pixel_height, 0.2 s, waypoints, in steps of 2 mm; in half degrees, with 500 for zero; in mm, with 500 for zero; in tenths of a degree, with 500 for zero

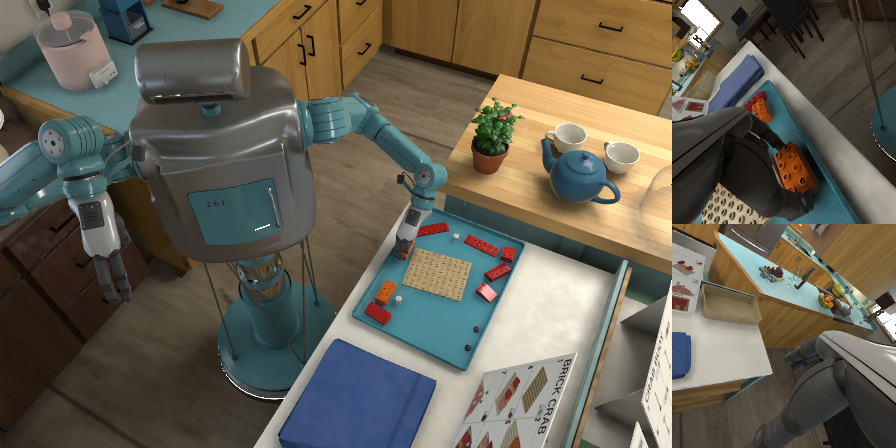R -395 759 533, 0 100 0, 20 0 -98, 96, tips 15 -12 123, 21 106 124, 4 106 125. L 123 1285 937, 0 100 0, 47 0 88, 39, tips 15 -10 124, 15 -82 125, 6 -44 70. Base. Camera 2130, -4 78 62, 100 6 0

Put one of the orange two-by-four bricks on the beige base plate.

L405246422500500500485t501483498i501517498m500500497
